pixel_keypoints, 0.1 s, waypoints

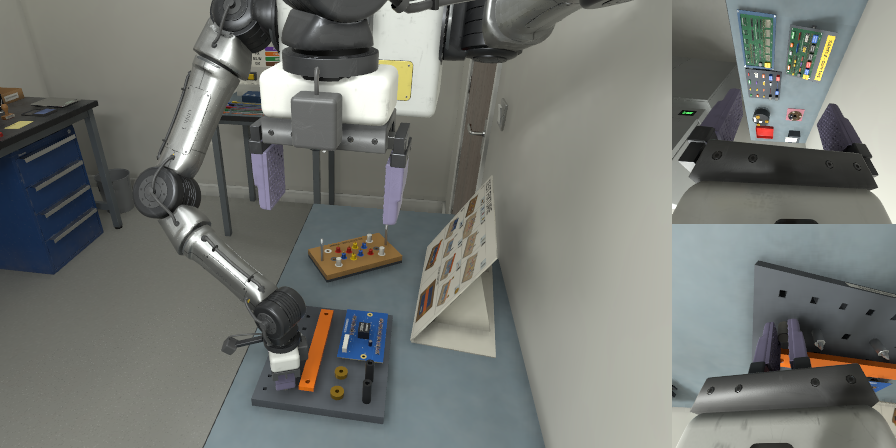R -104 312 931, -1 87 50, -23 -49 84, 14. L -4 -25 390, 0 87 50, 97 12 -21, 94. Base. Camera 779, 0 -87 -50

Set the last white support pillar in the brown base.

R445658496449733499447717494 L494231500 B501500500
